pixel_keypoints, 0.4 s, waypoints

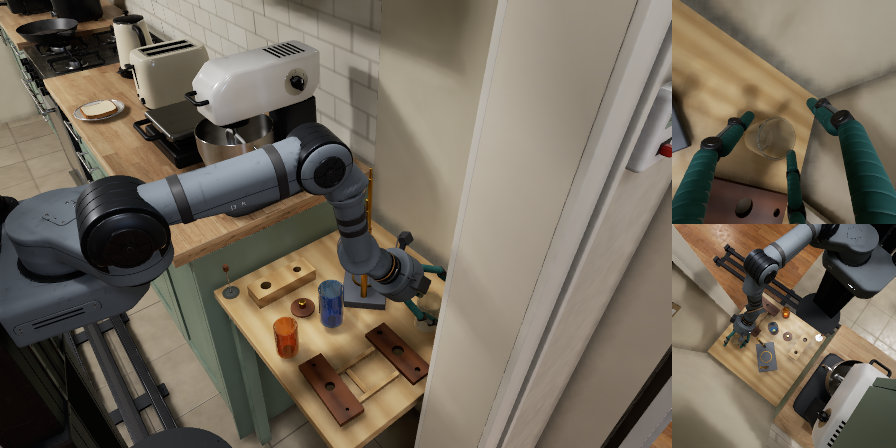R 232 175 1079, 64 42 64, 69 -69 -23, 92. Base. Camera 890, -1 -78 -62

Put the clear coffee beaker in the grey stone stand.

R570587501587630498612597505 B500500500
